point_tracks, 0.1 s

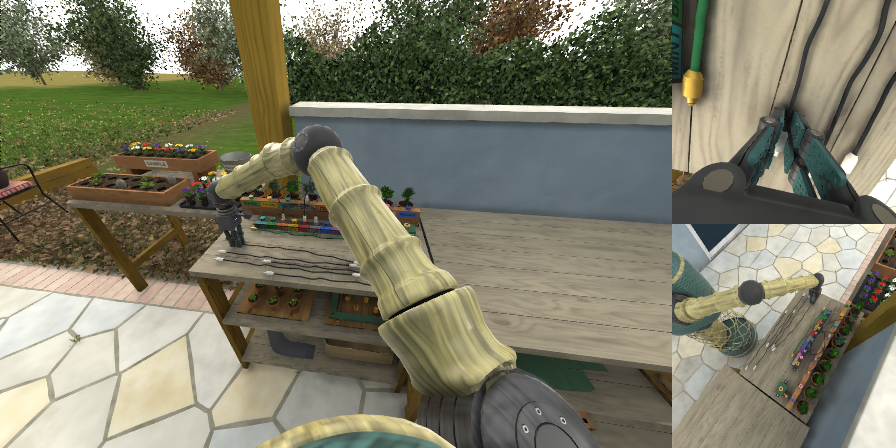R -415 74 938, 0 82 57, -14 57 -81, 12. Base. Head -36 35. Camera 616, 0 -82 -57
0: (228.1, 216.8, 0.869)
1: (237.8, 238.4, 0.951)
2: (234.0, 243.2, 0.925)
base: (0.000, 0.000, 0.000)
head: (-0.626, 0.611)

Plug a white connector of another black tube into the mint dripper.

0: (226.5, 214.6, 0.863)
1: (236.6, 237.0, 0.941)
2: (234.3, 240.1, 0.925)
